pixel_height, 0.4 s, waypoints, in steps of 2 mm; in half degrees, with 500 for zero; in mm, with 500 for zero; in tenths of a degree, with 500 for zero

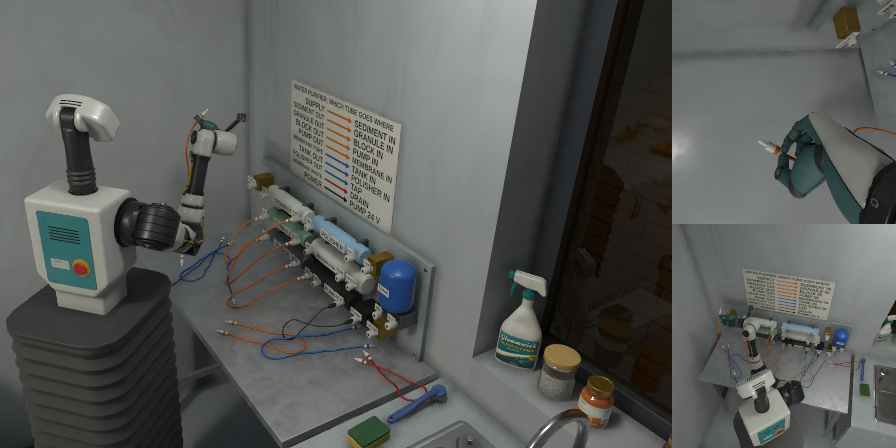R -437 589 1967, -76 -39 53, 19 64 74, 0, tips 17 37 107, 19 53 109, 7 45 63, -10 44 56, -22 42 51. Base. Camera 1970, 2 44 90, 100 -5 0

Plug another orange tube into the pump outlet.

R196118690t501506497i501494496m500500501r500500500l501499501 B500500500
